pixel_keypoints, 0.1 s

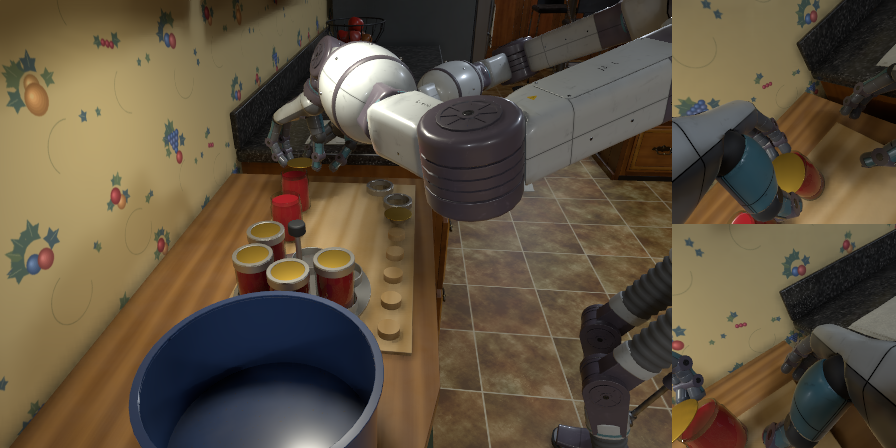R -35 -164 1224, -59 79 -16, -66 -35 67, 78, tips 22 9 153, 30 107 155, 6 107 154. L -81 -145 1085, 3 86 50, 87 22 -43, 58, tips 21 -17 154, 34 -95 155, 9 -95 154. Base. Camera 551, -4 -87 -50

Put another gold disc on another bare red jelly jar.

R513348499499410497473394501t500500500i500501500m500500500 L453325509469407511443398508t500498500i500501500m500501500 B500500500
